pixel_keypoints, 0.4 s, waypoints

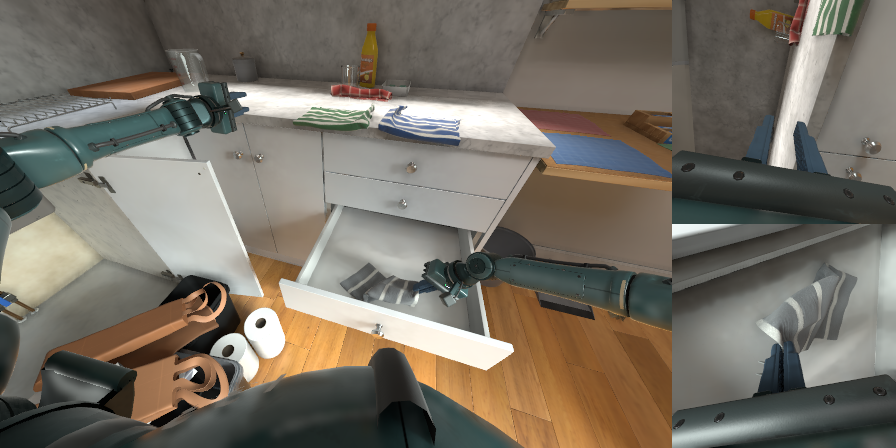R 245 191 662, -44 46 77, -79 -60 -9, 3. L -265 -345 635, 31 -58 76, -4 79 61, 26. Base. Head 12 42. Camera 1142, 0 -74 -67

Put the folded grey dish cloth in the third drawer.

R630603536597618531594613532 B500500500 E501500
